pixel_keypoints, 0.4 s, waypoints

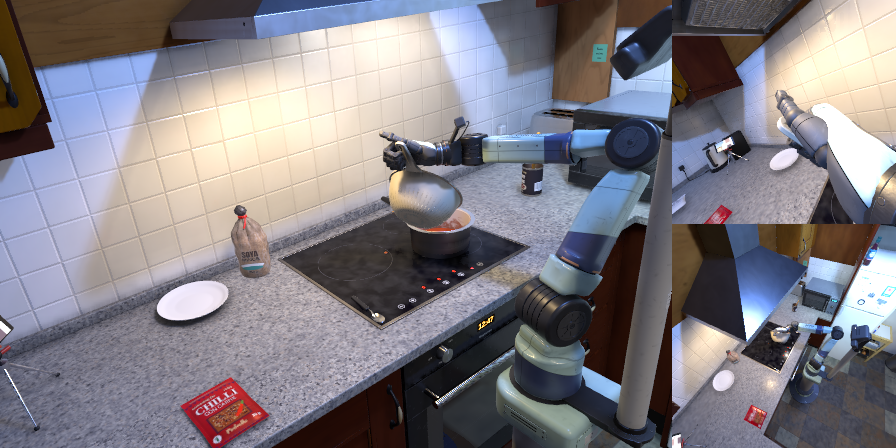R 122 -144 1265, -74 57 -35, -67 -56 49, 0, tips 64 97 78, 22 47 66, 5 47 62, -12 43 57, -29 45 53. Camera 755, -11 -90 -41

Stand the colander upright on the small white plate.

R589365526558393517553387518t500499502i500500497m500501497r500501498l500501500
